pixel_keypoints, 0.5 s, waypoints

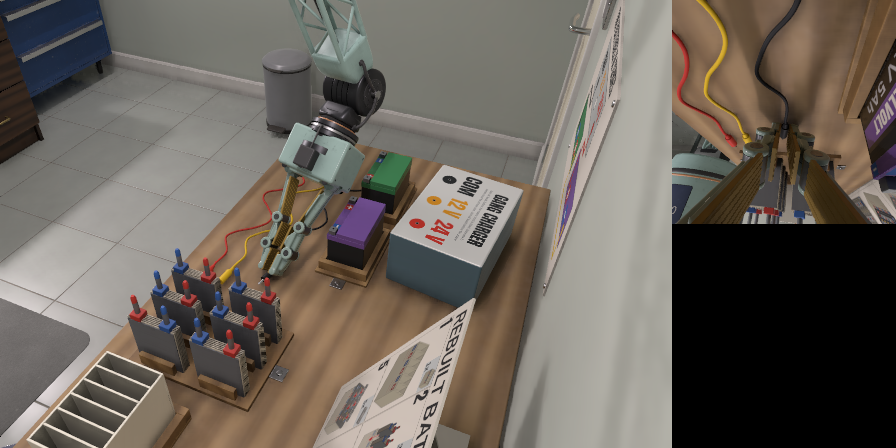R -110 66 986, -42 91 1, 82 38 -43, 11. Base. Camera 715, 2 -76 -64

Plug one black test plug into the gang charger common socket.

R468429469438521473446527478 B500500500
